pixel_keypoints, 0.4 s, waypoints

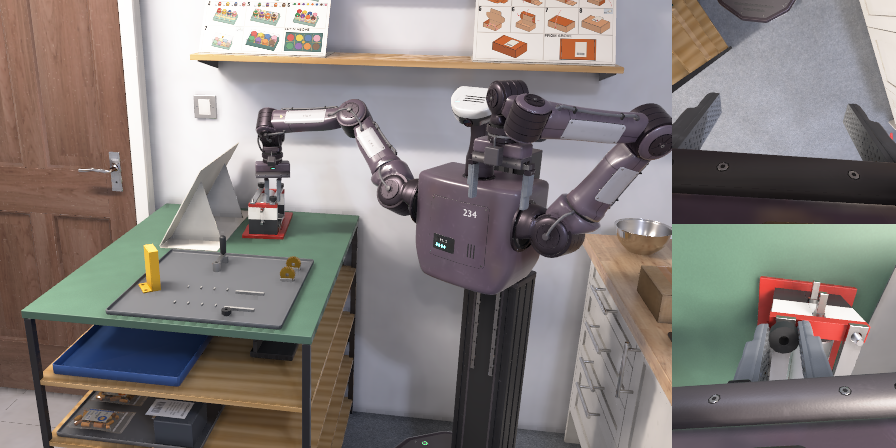R -208 -87 2200, -2 95 32, -99 3 -14, 24. L 338 -55 1389, -1 94 33, 74 23 -63, 110. Base. Camera 779, 2 -95 -33

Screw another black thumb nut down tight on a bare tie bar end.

R436407500446459501427460499 L665375500688469500633450500 B500500500
